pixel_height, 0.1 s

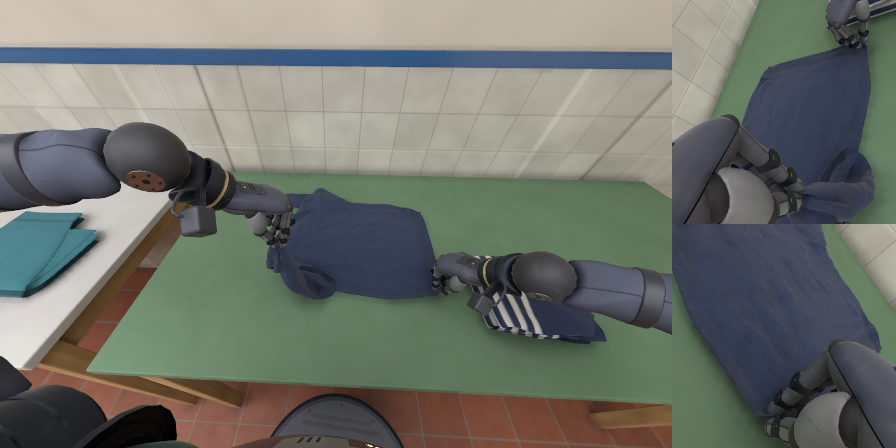R 251 495 265, 0 100 0, -49 0 87, 0, tips 15 39 125, 20 54 126, 7 52 127, -13 47 122, -27 49 109. L -108 321 269, 0 100 0, -83 0 -56, 0, tips 15 -41 125, 23 -51 126, 5 -51 126, -12 -47 121, -28 -49 110. Head 7 46. Camera 521, 0 72 70, 100 0 0

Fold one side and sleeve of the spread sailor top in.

R440287029500502500500t504537482i500478491m499487493r500500500l500500500 L289238210500491500501t505464482i496520491m500509495r500500500l500500500
